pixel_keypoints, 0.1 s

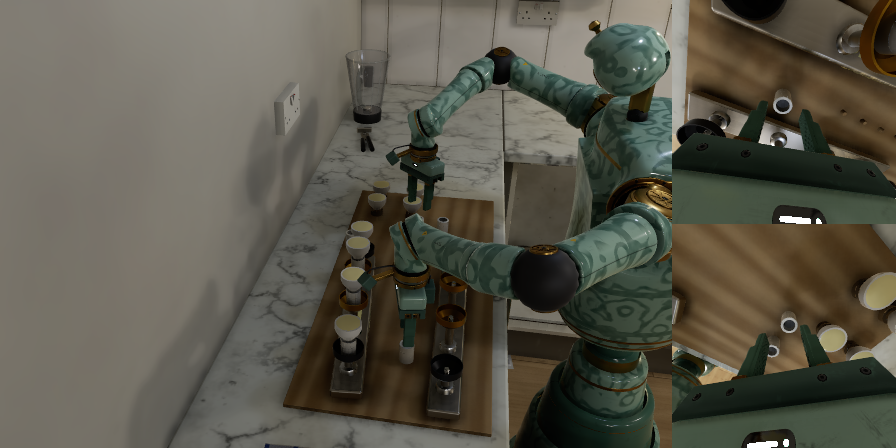R 211 -58 1686, 0 87 49, -59 -40 70, 45. L 137 207 1288, 0 86 51, 0 -51 86, 45. Base. Camera 1821, -1 -86 -51

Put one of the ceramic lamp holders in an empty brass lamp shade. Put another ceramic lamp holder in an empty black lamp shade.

R583407510590478510572463510 L573582500 B500500500
